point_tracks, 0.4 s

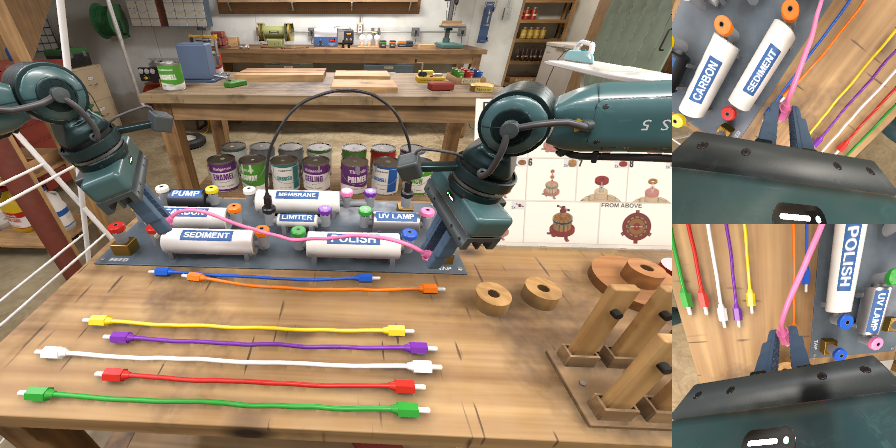R 139 43 453, -20 71 68, -18 -70 69, 15. L -274 -5 495, 22 67 71, 34 62 -70, 16. Base. Head 2 33. Camera 403, 0 -84 -55
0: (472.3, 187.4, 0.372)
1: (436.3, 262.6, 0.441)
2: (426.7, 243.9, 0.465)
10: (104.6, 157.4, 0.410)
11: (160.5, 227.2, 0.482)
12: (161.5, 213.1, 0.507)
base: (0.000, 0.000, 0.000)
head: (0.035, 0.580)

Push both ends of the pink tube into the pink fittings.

0: (500.0, 178.0, 0.363)
1: (435.7, 235.9, 0.448)
2: (436.3, 225.5, 0.461)
10: (151.1, 161.4, 0.415)
11: (218.2, 203.6, 0.511)
12: (212.5, 197.8, 0.522)
base: (0.000, 0.000, -0.001)
